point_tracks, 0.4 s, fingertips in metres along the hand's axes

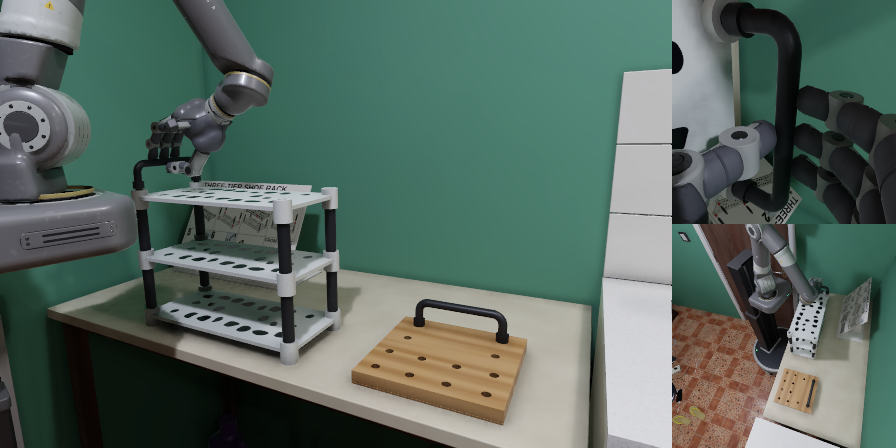R -368 -144 1002, -73 46 51, -49 -87 9, 10, tips 0 -17 175, 30 17 177, 0 16 178, -30 16 177. Camera 410, -2 -98 -20
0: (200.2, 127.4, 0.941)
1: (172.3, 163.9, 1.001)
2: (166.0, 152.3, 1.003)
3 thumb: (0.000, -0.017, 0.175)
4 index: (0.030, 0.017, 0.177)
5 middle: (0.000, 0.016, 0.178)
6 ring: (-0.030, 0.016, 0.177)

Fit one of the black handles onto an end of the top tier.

0: (200.3, 129.3, 0.941)
1: (171.5, 163.9, 1.002)
2: (167.4, 156.2, 1.004)
3 thumb: (0.000, -0.001, 0.168)
4 index: (0.030, 0.007, 0.174)
5 middle: (0.000, 0.007, 0.174)
6 ring: (-0.030, 0.007, 0.174)
